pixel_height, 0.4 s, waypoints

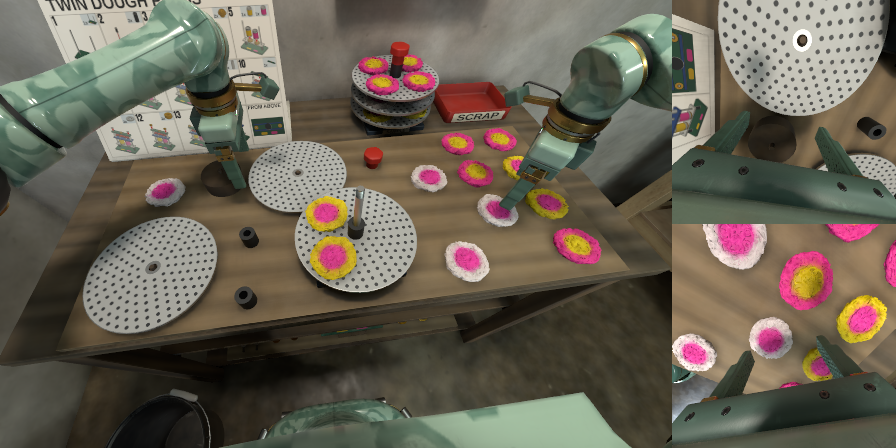R 330 360 324, 0 100 0, 62 1 79, 87. L -186 360 383, 0 100 0, 13 0 -99, 92. Base. Head -7 56. Camera 430, 0 83 56, 100 0 0

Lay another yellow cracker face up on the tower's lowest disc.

R561188062500499500500 L240162070 B500500500
